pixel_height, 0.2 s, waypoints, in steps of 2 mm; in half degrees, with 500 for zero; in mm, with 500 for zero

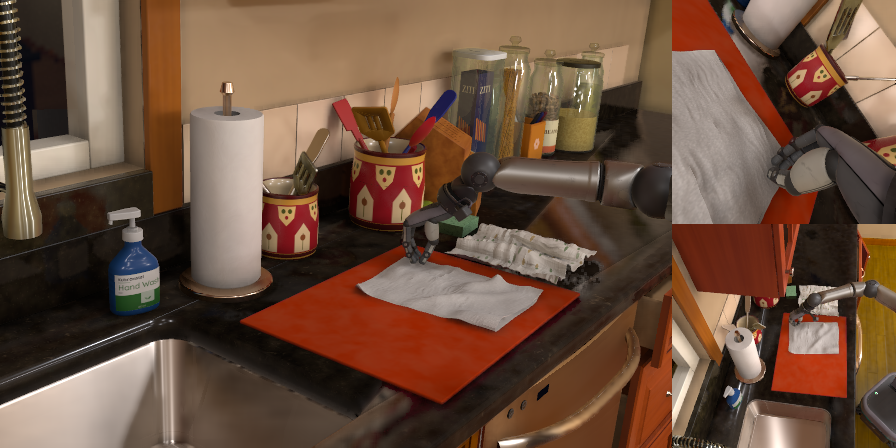R 178 553 1436, 0 100 0, -90 0 43, 3, tips 13 32 104, 17 47 105, 3 48 105, -10 48 102. Camera 1487, 2 33 95, 100 -5 0

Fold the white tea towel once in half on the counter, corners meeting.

R414256467501496500497t501506498i500497499m500498499r500495500
